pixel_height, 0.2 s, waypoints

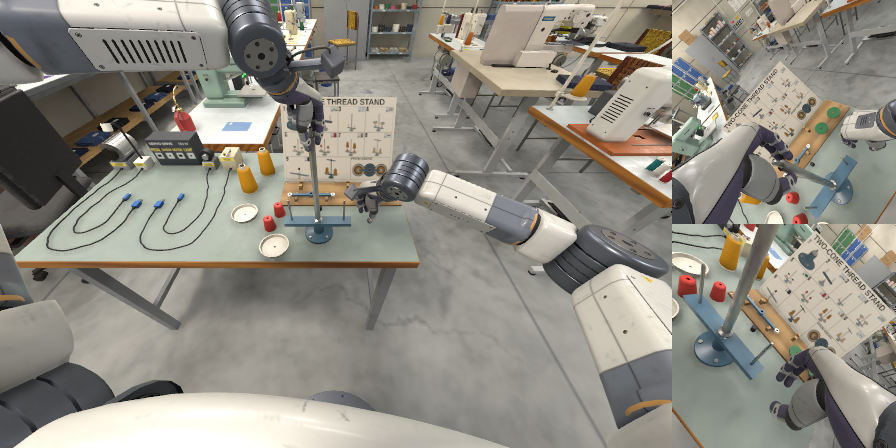R 89 457 450, 0 100 0, -29 0 96, 28, tips 15 25 124, 24 69 126, 6 68 125, -10 40 66, -21 39 60. L -55 245 463, 0 100 0, -34 0 -94, 18, tips 16 -31 123, 24 -63 125, 7 -65 125, -10 -41 57, -22 -40 53. Camera 558, 0 74 67, 100 0 0

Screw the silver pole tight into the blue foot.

R366213101500500500499t500500500i500500500m500500500r500500500l500500499 L310141313500446500501t500500500i500498500r500501502l500501503
